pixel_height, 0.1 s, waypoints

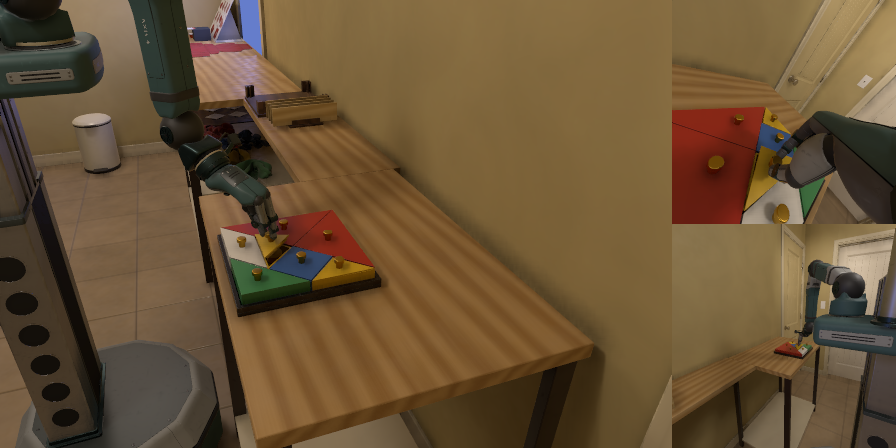R -130 456 803, 28 96 2, 70 -19 -69, 4, tips 15 34 124, 16 61 126, 7 45 62. Base. Camera 532, 0 48 88, 100 1 0

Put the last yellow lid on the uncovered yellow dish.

R268234070508500512496t501510497i501490497m500500500 B500500500
